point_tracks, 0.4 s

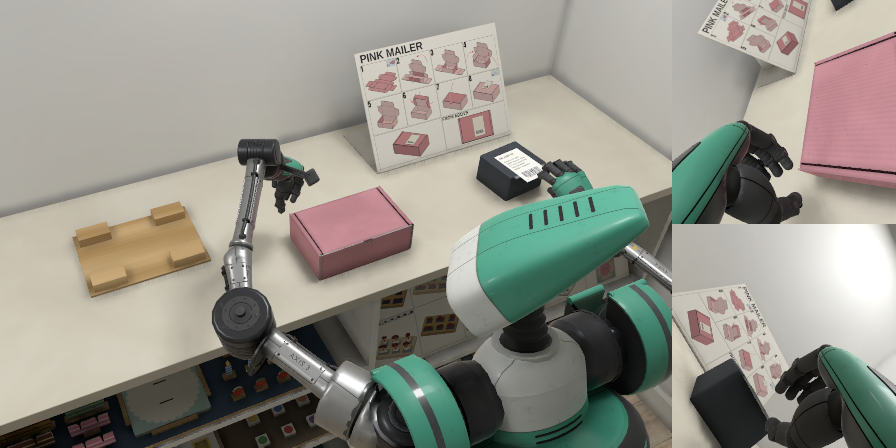R 490 -94 1630, -16 -26 95, -51 -80 -31, 28, tips 15 25 124, 21 68 126, 4 68 125, -12 69 122, -27 71 109. L -104 -46 1482, -12 72 69, -43 59 -69, 26, tips 15 -27 124, 21 -67 125, 4 -67 125, -13 -68 122, -27 -70 109. Base. Camera 1890, 2 -75 -66
0: (571.6, 193.7, 1.516)
1: (551.1, 190.6, 1.637)
2: (542.4, 173.6, 1.623)
3: (0.015, 0.025, 0.124)
4: (0.021, 0.068, 0.126)
5: (0.004, 0.068, 0.125)
6: (-0.012, 0.069, 0.122)
7: (-0.027, 0.071, 0.109)
10: (289.6, 156.3, 1.399)
11: (280.2, 207.2, 1.466)
12: (290.5, 194.9, 1.497)
13: (0.015, -0.027, 0.124)
14: (0.021, -0.067, 0.125)
15: (0.004, -0.067, 0.125)
16: (-0.013, -0.068, 0.122)
17: (-0.027, -0.070, 0.109)
base: (0.000, 0.000, 0.000)

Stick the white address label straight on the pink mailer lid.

0: (568.7, 192.3, 1.526)
1: (548.6, 189.4, 1.648)
2: (540.0, 172.5, 1.633)
3: (0.015, 0.025, 0.125)
5: (0.004, 0.068, 0.126)
7: (-0.027, 0.072, 0.109)
10: (289.8, 156.4, 1.399)
11: (280.4, 207.3, 1.466)
12: (290.8, 194.9, 1.497)
13: (0.015, -0.026, 0.124)
15: (0.004, -0.068, 0.125)
